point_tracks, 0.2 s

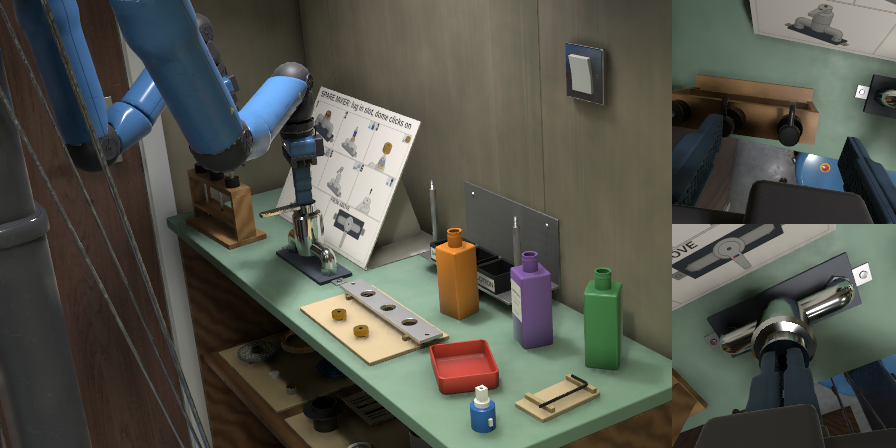R -62 -53 2024, 9 93 35, 23 32 -92, 7. L -219 -191 2170, 26 82 52, 48 35 -80, 94. Base. Camera 801, -10 -93 -35
0: (296.3, 135.1, 1.982)
1: (301.4, 193.1, 2.037)
2: (304.2, 197.3, 2.012)
10: (210.0, 78.4, 2.108)
11: (240.0, 138.1, 2.124)
12: (217.8, 122.4, 2.216)
base: (0.000, 0.000, 0.000)

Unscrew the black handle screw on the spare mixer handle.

0: (297.1, 135.0, 1.984)
1: (300.7, 193.9, 2.034)
2: (307.2, 195.9, 2.019)
10: (210.6, 78.6, 2.109)
11: (240.4, 138.3, 2.125)
12: (218.3, 122.6, 2.217)
